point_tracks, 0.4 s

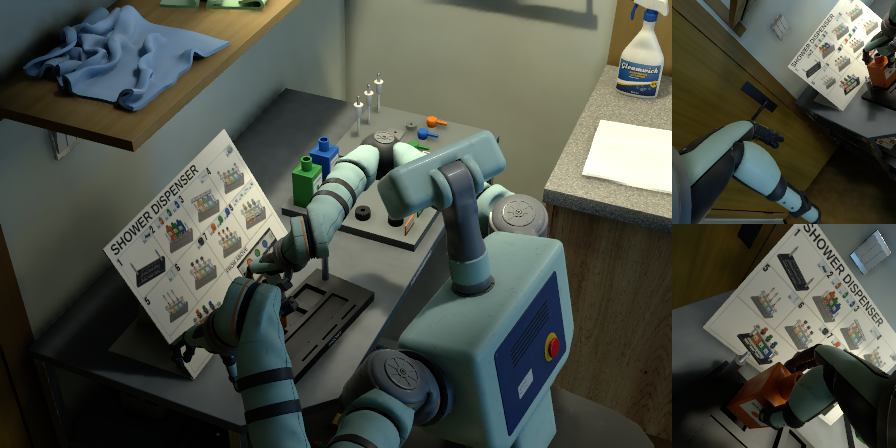R -129 135 1811, 2 78 62, -83 -33 45, 46, tips 12 10 104, 17 68 105, 3 69 105. L -177 210 1389, 2 79 61, 84 32 -45, 81, tips 13 10 103, 18 -89 104, 3 -90 105. Base. Camera 1329, -2 -79 -61
0: (260.9, 246.1, 1.737)
1: (279.6, 302.6, 1.796)
2: (251.3, 289.6, 1.826)
3: (0.012, 0.010, 0.104)
4: (0.017, 0.068, 0.105)
5: (0.003, 0.069, 0.105)
10: (201.1, 309.0, 1.315)
11: (238.3, 385.2, 1.367)
12: (183.0, 357.7, 1.411)
13: (0.013, 0.010, 0.103)
14: (0.018, -0.089, 0.104)
15: (0.003, -0.090, 0.105)
base: (0.000, 0.000, 0.000)

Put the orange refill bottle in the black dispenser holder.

0: (259.5, 252.8, 1.746)
1: (276.1, 307.8, 1.807)
2: (254.5, 298.3, 1.831)
3: (0.014, 0.022, 0.103)
4: (0.017, 0.061, 0.104)
5: (0.003, 0.065, 0.105)
